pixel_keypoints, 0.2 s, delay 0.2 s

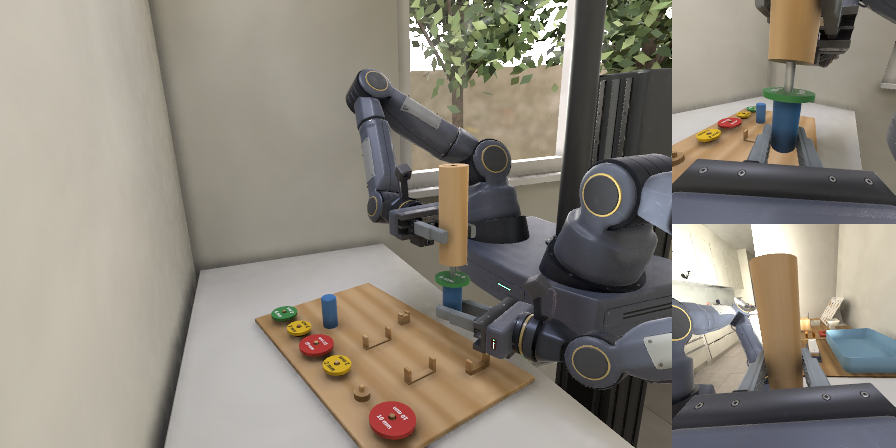R 193 15 646, 37 22 -90, -93 16 -34, 44. L 198 146 691, -68 -15 72, 73 -23 65, 31. Base. Camera 438, -7 -96 -27

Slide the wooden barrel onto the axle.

R577509509630531508603540514 L681659500615620486609627515 B500500500
